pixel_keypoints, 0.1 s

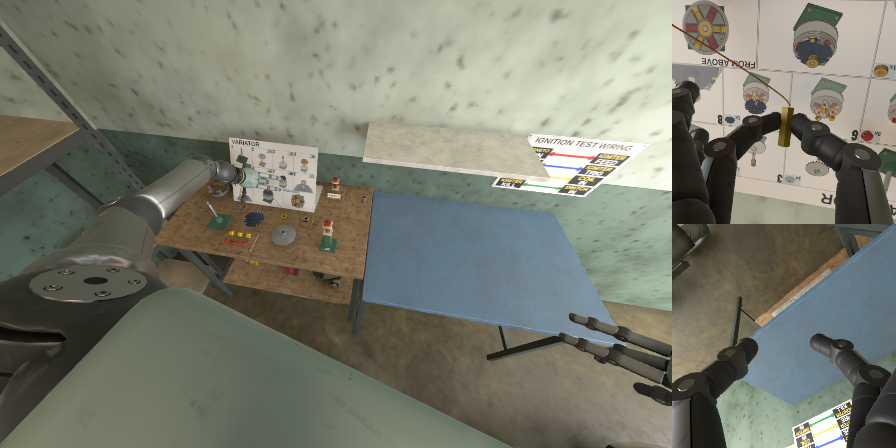R 502 260 388, 0 42 91, -71 -63 30, 46, tips 0 -32 145, 23 103 129, 0 31 147, -23 103 129. L -319 -187 977, 28 -5 96, -94 -21 26, 3, tips 0 13 143, 23 -77 146, 0 -7 146, -23 -77 145. Base. Head 23 52. Camera 1651, 0 -61 -79

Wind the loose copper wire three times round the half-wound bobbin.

R880748500810748498765697502t500499500i500500500m500500500r500500500 L423422516438426513440426517t500470482m500546460 B500500500 E500500
